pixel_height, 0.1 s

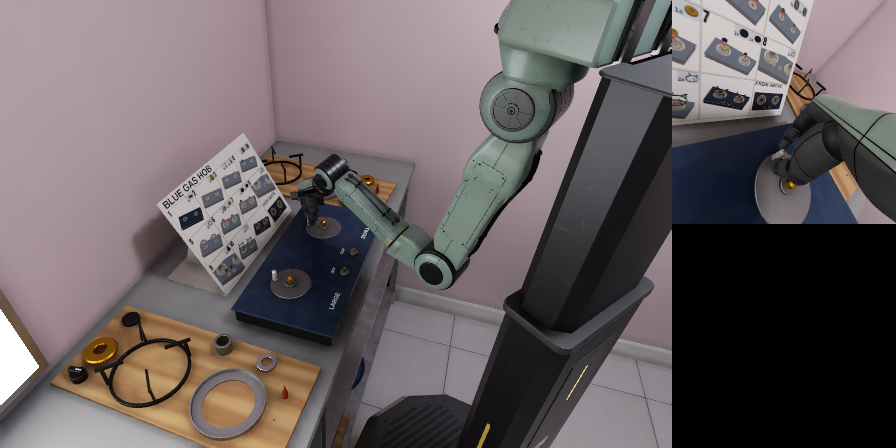R -71 775 1052, -2 100 4, -37 -4 93, 7, tips 19 37 149, 21 73 150, 8 53 77, -13 50 69. Base. Camera 865, 1 61 80, 100 -1 0

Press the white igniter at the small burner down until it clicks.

R309216090500500500502t500498500i500503500m500500507r500499507
